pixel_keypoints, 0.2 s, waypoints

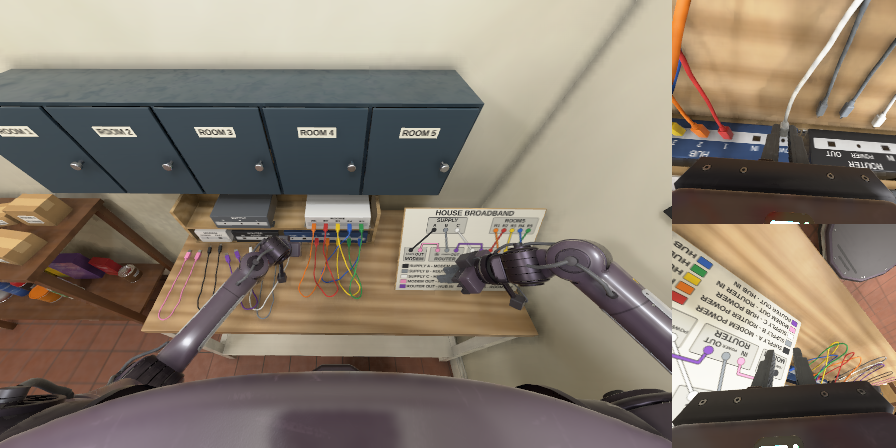R 308 143 631, -32 29 90, -71 55 -43, 25. L -170 89 834, 1 7 100, -100 -1 1, 11. Base. Head 0 52. Camera 769, 0 -61 -79

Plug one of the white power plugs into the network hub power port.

R646567498 L447534511452532510457532510 B500500500 E502501
